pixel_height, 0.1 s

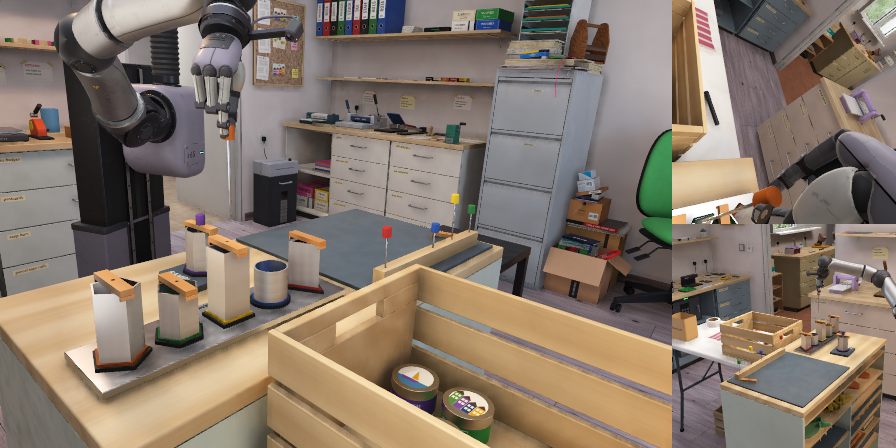R -133 56 585, 1 100 1, -6 1 -100, 5, tips 13 26 104, 13 49 106, 6 38 52, -9 36 47. Base. Camera 340, 1 28 96, 100 -5 0

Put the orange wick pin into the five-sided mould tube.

R151123289499534501495t500510497i502490497m500500500r500500500 B500500500
